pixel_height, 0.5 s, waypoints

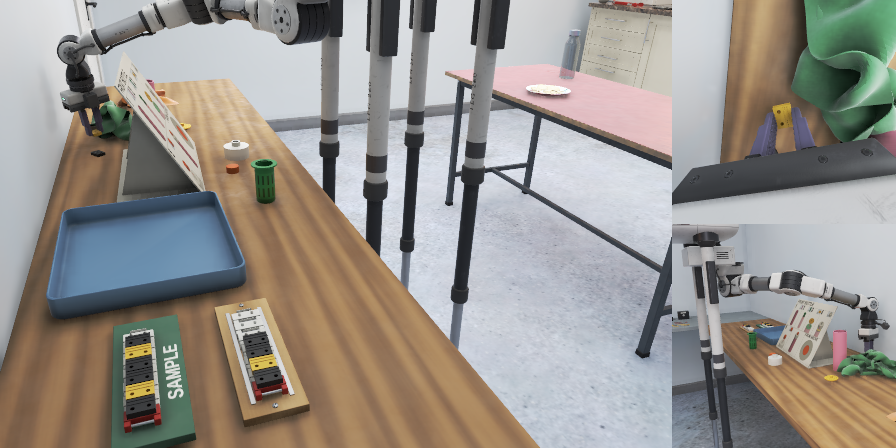R -682 456 1516, 2 99 14, 68 -11 73, 22. Base. Camera 501, 0 44 90, 100 0 0

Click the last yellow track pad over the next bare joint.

R092124058500500500478 B500500500
